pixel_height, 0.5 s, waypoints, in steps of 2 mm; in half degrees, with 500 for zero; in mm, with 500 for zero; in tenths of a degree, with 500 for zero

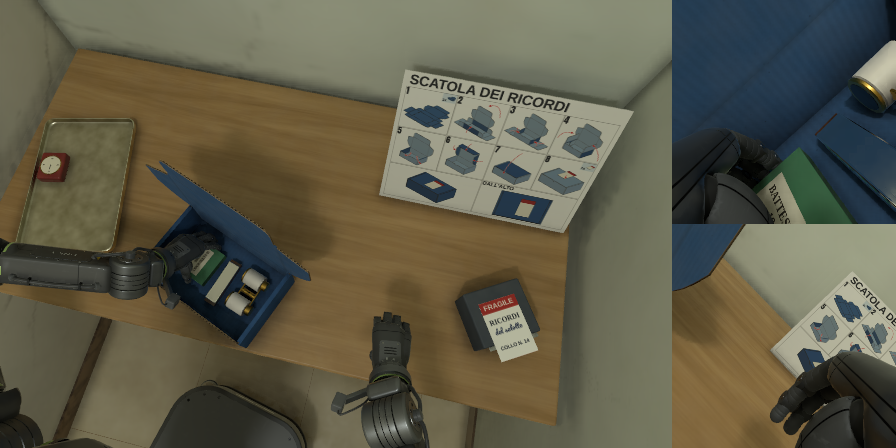R 70 856 86, 2 98 21, 9 -21 97, 26, tips 12 20 105, 18 58 105, 3 59 105, -11 59 102, -23 61 92. L -301 974 258, 5 100 0, -60 3 -80, 81, tips 13 10 103, 18 -84 105, 3 -84 105, -10 -83 102, -23 -77 91. Base. Camera 1769, -1 94 33, 100 1 0

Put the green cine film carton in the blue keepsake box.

R379336457500500500499t500500500m500501499r500501499l500500500 L202261396499500500499t500505498i500492497m500491498r500490498l499483490 B500500500
